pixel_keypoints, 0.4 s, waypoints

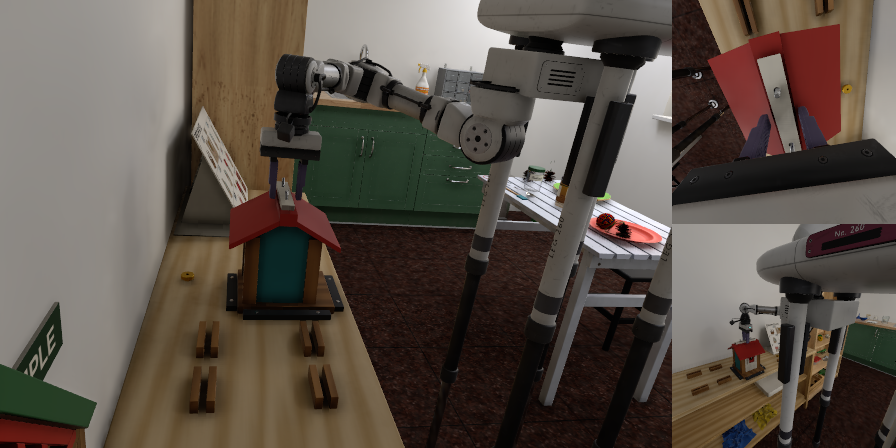R -98 -62 996, -12 93 34, -98 -5 -21, 40. Base. Camera 528, 11 -93 -35

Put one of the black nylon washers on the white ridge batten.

R470283493467381485437367491 B500500500
